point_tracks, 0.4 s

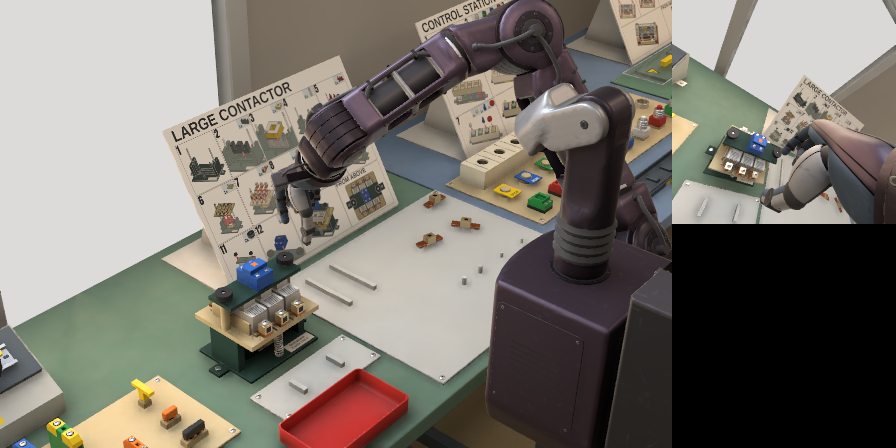R -55 3 1388, 1 85 52, -49 -45 75, 32, tips 13 8 105, 13 69 105, 5 37 63, -8 34 56, -18 33 50. Base. Camera 979, -1 -85 -52
0: (291.6, 146.0, 1.326)
1: (303.1, 233.8, 1.369)
2: (285.5, 216.5, 1.408)
3: (0.013, 0.008, 0.105)
4: (0.013, 0.069, 0.105)
5: (0.005, 0.037, 0.063)
6: (-0.008, 0.034, 0.056)
7: (-0.018, 0.033, 0.050)
base: (0.000, 0.000, 0.000)

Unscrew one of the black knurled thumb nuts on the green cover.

0: (281.7, 161.9, 1.444)
1: (285.8, 242.1, 1.488)
2: (283.5, 226.0, 1.526)
3: (0.013, 0.013, 0.105)
4: (0.013, 0.063, 0.105)
5: (0.005, 0.037, 0.062)
6: (-0.009, 0.033, 0.056)
